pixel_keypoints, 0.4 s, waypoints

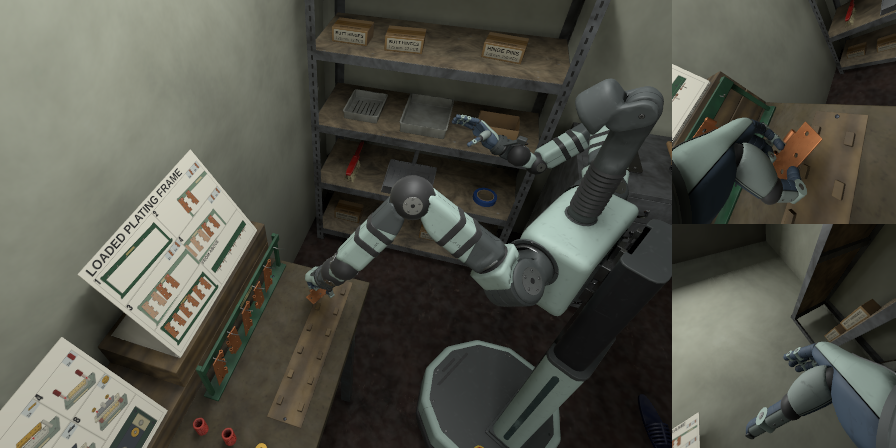R 392 -286 1323, -92 14 -36, -27 -90 34, 81, tips 13 -10 103, 18 89 104, 3 90 105, -11 90 102. L -37 189 1231, 12 71 69, 67 46 -58, 16, tips 14 -18 91, 14 -58 91, 5 -36 58, -8 -35 51. Base. Camera 1103, -1 -69 -73

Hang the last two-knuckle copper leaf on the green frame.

R657357500 L481550487484581511477580494t500497499i501505498m500500500r500501501 B500500500
